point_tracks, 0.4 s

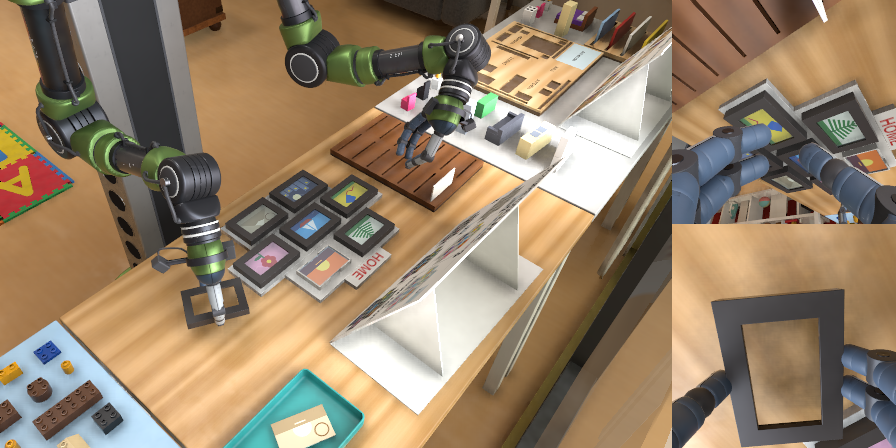R -214 133 985, -4 70 71, -33 -68 65, 70, tips 0 -43 145, 12 44 147, -12 44 147. L 149 -139 1144, -52 66 54, 17 70 -69, 19, tips 0 19 145, 12 -17 147, -12 -17 146. Base. Camera 839, 4 -70 -71
0: (205.1, 253.2, 0.899)
1: (218.7, 318.4, 0.955)
2: (209.0, 279.2, 1.014)
3: (0.000, -0.043, 0.145)
4: (0.012, 0.044, 0.147)
5: (-0.012, 0.044, 0.147)
10: (444.3, 110.3, 1.080)
11: (410.2, 161.2, 1.131)
12: (405.2, 149.5, 1.158)
13: (0.000, 0.019, 0.145)
14: (0.012, -0.017, 0.147)
15: (-0.012, -0.017, 0.146)
base: (0.000, 0.000, 0.000)

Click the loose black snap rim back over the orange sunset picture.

0: (247.5, 224.5, 0.902)
1: (261.3, 286.7, 0.965)
2: (243.8, 257.9, 1.009)
3: (0.000, -0.017, 0.140)
4: (0.012, 0.022, 0.144)
5: (-0.012, 0.021, 0.144)
10: (444.3, 110.2, 1.080)
11: (410.2, 161.2, 1.131)
12: (405.2, 149.5, 1.158)
14: (0.012, -0.017, 0.146)
